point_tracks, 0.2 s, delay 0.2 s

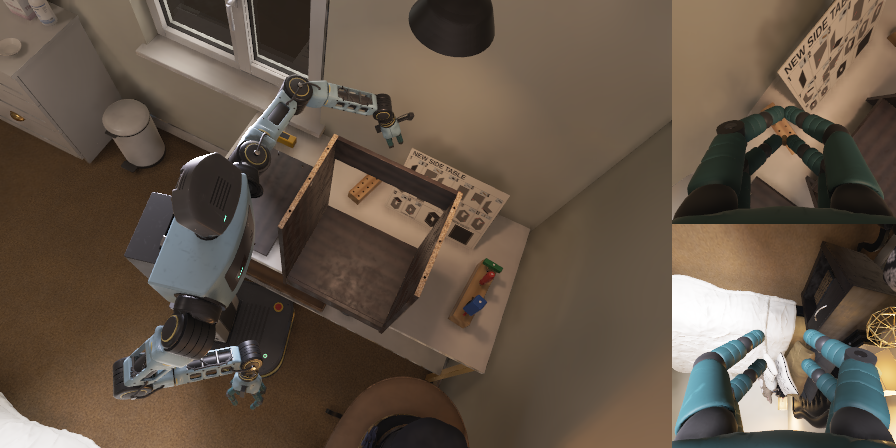R -286 553 1386, -18 79 59, 97 22 -1, 40, tips 19 -28 131, 19 28 131, -19 28 131, -19 -28 131. L 223 -316 1639, 32 31 89, 18 91 -38, 0, tips 19 7 130, 19 -7 130, -19 -9 131, -19 11 131. Base. Camera 2448, 8 -40 -91
0: (246.9, 375.6, 1.315)
1: (235.6, 395.6, 1.386)
2: (253.9, 399.9, 1.385)
3: (0.019, -0.028, 0.131)
4: (0.019, 0.028, 0.131)
5: (-0.019, 0.028, 0.131)
6: (-0.019, -0.028, 0.131)
10: (387.5, 122.1, 1.532)
11: (395.1, 140.9, 1.636)
12: (393.8, 136.5, 1.643)
13: (0.019, 0.007, 0.130)
14: (0.019, -0.007, 0.130)
15: (-0.019, -0.009, 0.131)
16: (-0.019, 0.011, 0.131)
base: (0.000, 0.000, 0.000)

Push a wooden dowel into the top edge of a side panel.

0: (246.8, 375.7, 1.315)
1: (235.5, 395.6, 1.386)
2: (253.8, 399.9, 1.385)
10: (397.9, 116.4, 1.428)
11: (405.3, 137.9, 1.529)
12: (404.4, 133.1, 1.537)
13: (0.019, 0.006, 0.130)
14: (0.019, -0.004, 0.128)
15: (-0.019, -0.005, 0.129)
16: (-0.019, 0.006, 0.129)
